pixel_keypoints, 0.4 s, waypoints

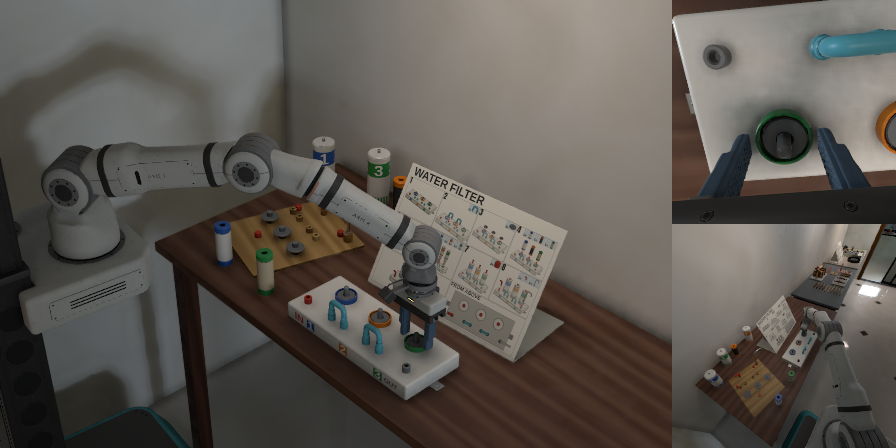R 169 235 2070, -1 84 54, -66 -40 63, 57. Base. Camera 1375, 0 -84 -54

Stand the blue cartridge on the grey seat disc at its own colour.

R580572492
